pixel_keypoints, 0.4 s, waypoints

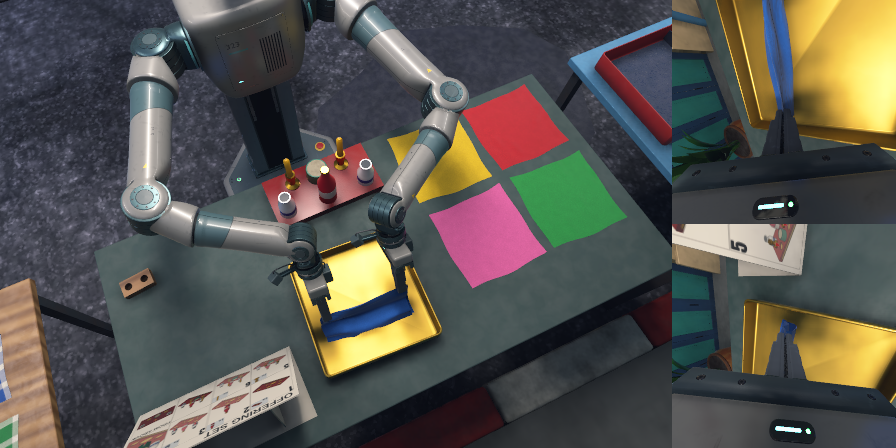R -26 236 1189, 20 76 62, -29 -56 78, 2. L 171 164 1209, 21 76 62, -29 -56 78, 2. Base. Camera 1274, -4 -40 -92

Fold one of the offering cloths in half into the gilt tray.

R474574534487627527484614532 L551531534556574532560584528 B500500500
